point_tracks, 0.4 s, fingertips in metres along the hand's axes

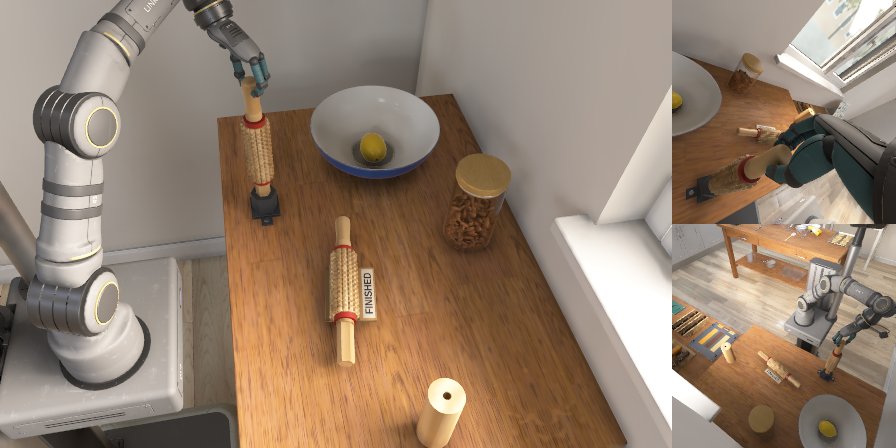R -149 -240 997, -1 65 76, 75 51 -42, 21, tips 12 22 104, 21 56 105, 5 57 105. Base. Camera 924, 1 -65 -76
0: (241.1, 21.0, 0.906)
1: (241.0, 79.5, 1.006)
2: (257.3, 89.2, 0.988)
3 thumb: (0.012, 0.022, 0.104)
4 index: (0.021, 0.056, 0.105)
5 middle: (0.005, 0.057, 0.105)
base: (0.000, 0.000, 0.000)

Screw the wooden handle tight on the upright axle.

0: (241.7, 20.5, 0.906)
1: (239.8, 80.0, 1.004)
2: (259.5, 87.8, 0.990)
3 thumb: (0.012, 0.021, 0.104)
4 index: (0.021, 0.057, 0.105)
5 middle: (0.005, 0.058, 0.105)
